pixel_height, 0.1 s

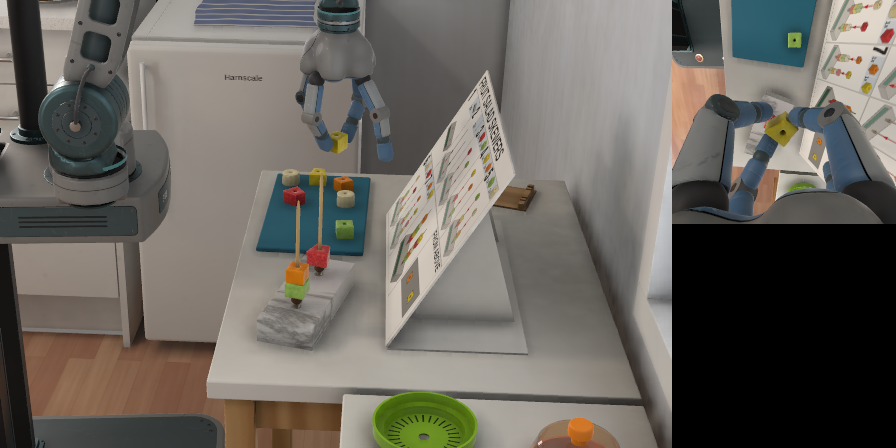R 13 588 1522, 1 100 1, 76 0 -65, 100, tips 0 -30 158, 21 0 159, 0 89 158, -23 0 159. Base. Camera 810, 1 43 90, 100 -2 0

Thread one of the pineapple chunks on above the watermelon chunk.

R333132243499479501501t500500500i490500496m500500500r509500496 B500500500
